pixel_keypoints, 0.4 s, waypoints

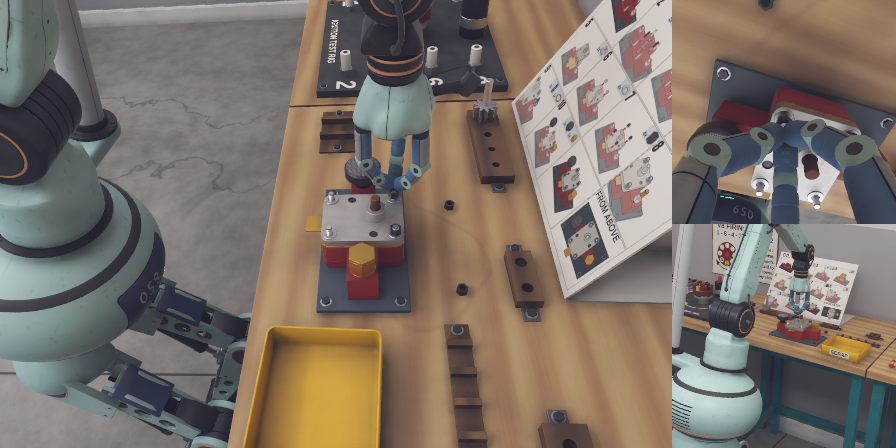R 73 -59 661, 7 68 73, -25 72 -65, 0, tips 0 -8 147, 8 3 147, -5 4 147. Base. Camera 1359, -7 -69 -72

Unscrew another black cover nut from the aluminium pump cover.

R557313505564430497549436511t500505498i494497497m504498498 B500500500
